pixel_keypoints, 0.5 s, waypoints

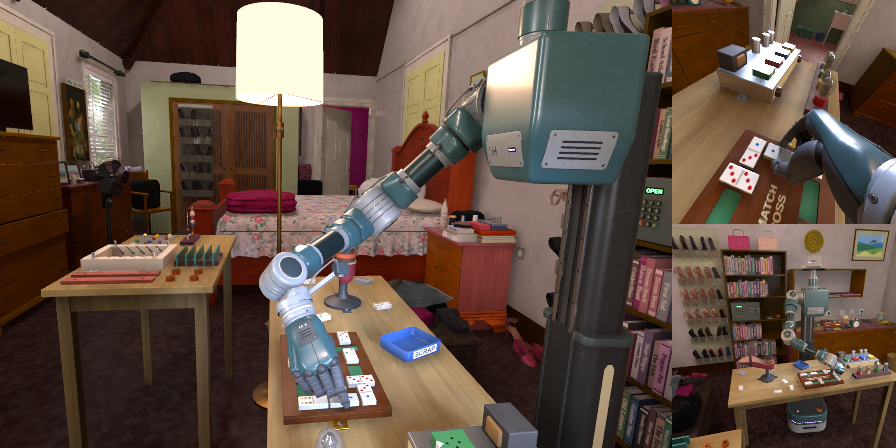R 10 281 644, 38 90 21, 18 16 -97, 13, tips 15 27 125, 15 65 126, 7 45 64, -10 42 58, -22 41 52. Base. Camera 1217, 3 -99 -17

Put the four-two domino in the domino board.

R478659500503740504507759497t500497500i500503500m499499508r500499505l501499506 B500499500
